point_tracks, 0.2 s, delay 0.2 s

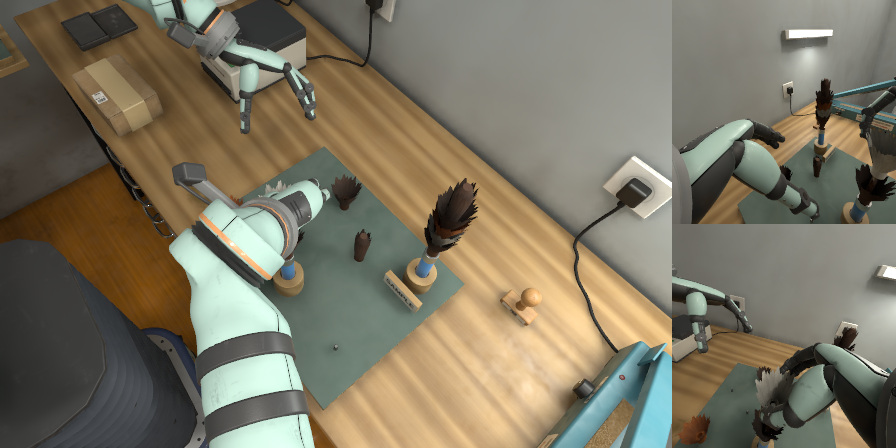R -66 -27 563, -32 -1 95, 87 -40 29, 46, tips 12 9 104, 17 69 105, 3 67 105. L -81 -147 631, 16 90 41, -94 26 -20, 81, tips 13 7 104, 18 -86 105, 3 -86 105. Base. Camera 764, 5 -49 -87
0: (308.1, 196.8, 0.449)
1: (258.0, 211.9, 0.553)
2: (305.7, 191.4, 0.572)
3: (0.012, 0.009, 0.104)
4: (0.017, 0.069, 0.105)
5: (0.003, 0.067, 0.105)
10: (257.3, 25.3, 0.582)
11: (241.3, 125.7, 0.621)
12: (311.3, 110.5, 0.641)
13: (0.013, 0.007, 0.104)
14: (0.018, -0.086, 0.105)
15: (0.003, -0.086, 0.105)
base: (0.000, 0.000, 0.000)

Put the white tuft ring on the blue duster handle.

0: (308.7, 223.9, 0.497)
1: (267.5, 230.9, 0.603)
2: (301.6, 215.7, 0.618)
3: (0.013, 0.021, 0.104)
4: (0.018, 0.062, 0.105)
5: (0.004, 0.062, 0.104)
10: (257.5, 25.5, 0.582)
11: (241.4, 125.9, 0.621)
12: (311.5, 110.7, 0.641)
